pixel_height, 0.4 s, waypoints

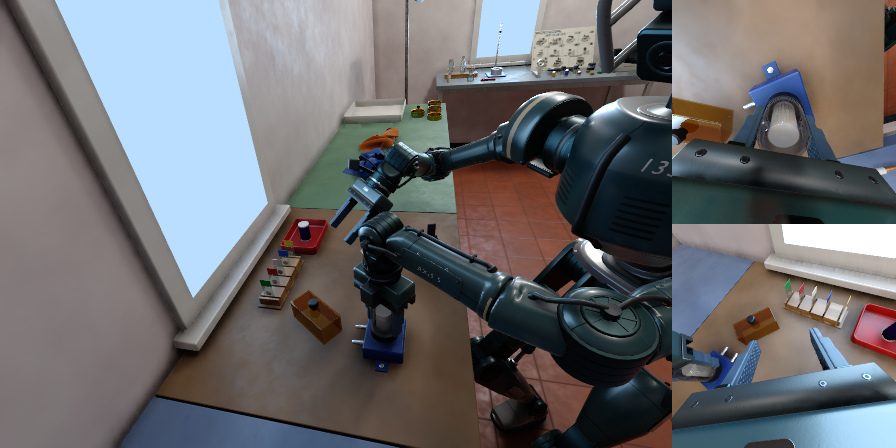R -30 440 651, -70 63 -32, -42 0 91, 70. L 41 532 456, -1 100 0, 67 0 -75, 53. Base. Camera 603, -6 54 84, 99 10 0

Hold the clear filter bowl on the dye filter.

R342229163 L383319070500603500489 B500500500
